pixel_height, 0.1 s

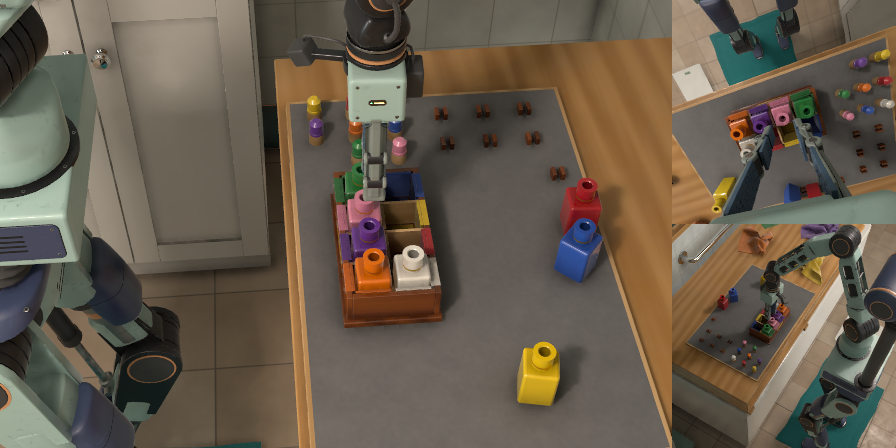R 41 893 857, 1 100 -1, -2 1 100, 35. Base. Camera 1037, 0 76 65, 100 0 0

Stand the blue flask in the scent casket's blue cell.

R401156173501513500505
